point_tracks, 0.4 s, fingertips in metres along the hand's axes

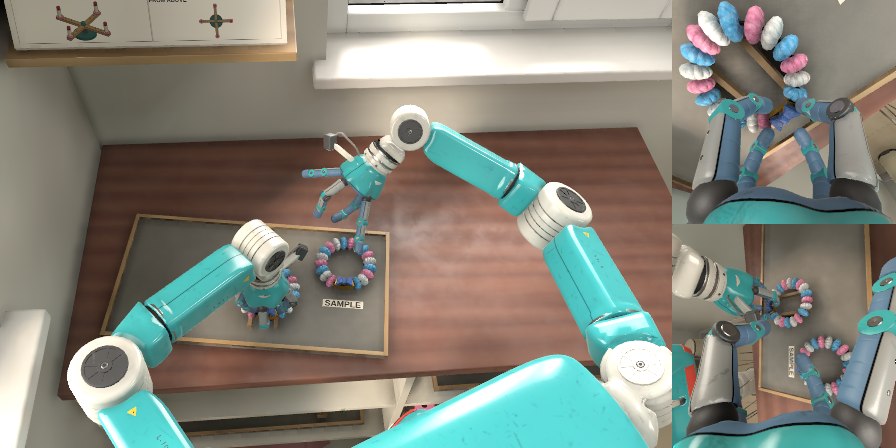R -14 -17 1099, -65 69 32, 55 14 82, 40, tips 0 -27 123, 96 0 108, 0 27 123, -93 0 112. L -129 158 1131, -5 56 82, 100 3 3, 36, tips 0 25 123, 25 0 123, 0 -24 123, -25 0 123. Base. Camera 1080, 4 -57 -82
0: (371.8, 166.0, 1.060)
1: (317.7, 210.9, 1.074)
2: (336.5, 215.9, 1.124)
3 thumb: (0.000, -0.027, 0.123)
4 index: (0.096, 0.000, 0.108)
5 middle: (0.000, 0.027, 0.123)
6 ring: (-0.093, 0.000, 0.112)
10: (262.4, 275.9, 1.032)
11: (280.7, 308.0, 1.132)
12: (250.8, 307.1, 1.130)
13 thumb: (0.000, 0.025, 0.123)
14 index: (0.025, 0.000, 0.123)
15 middle: (0.000, -0.024, 0.123)
16 ring: (-0.025, 0.000, 0.123)
base: (0.000, 0.000, 0.000)

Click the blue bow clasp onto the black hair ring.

0: (371.8, 166.0, 1.060)
1: (317.8, 211.0, 1.074)
2: (336.7, 216.0, 1.124)
3 thumb: (0.000, -0.028, 0.123)
4 index: (0.096, 0.000, 0.109)
5 middle: (0.000, 0.028, 0.123)
6 ring: (-0.096, 0.000, 0.108)
10: (262.6, 276.6, 1.034)
11: (279.2, 308.7, 1.134)
12: (252.6, 307.8, 1.132)
13 thumb: (0.000, 0.021, 0.123)
14 index: (0.020, 0.000, 0.123)
15 middle: (0.000, -0.019, 0.123)
16 ring: (-0.021, 0.000, 0.123)
